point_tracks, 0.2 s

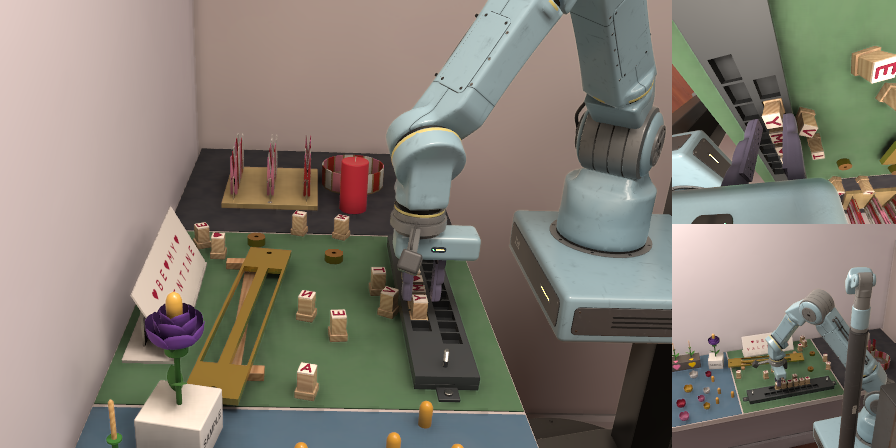R 98 86 997, -4 91 41, -100 -3 -4, 25. Camera 540, 4 -91 -41
0: (419.0, 203.8, 0.949)
1: (428.0, 289.5, 0.998)
2: (393.4, 288.6, 0.996)

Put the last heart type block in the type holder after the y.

0: (402.8, 184.5, 0.954)
1: (413.5, 271.5, 1.002)
2: (376.7, 270.3, 1.000)
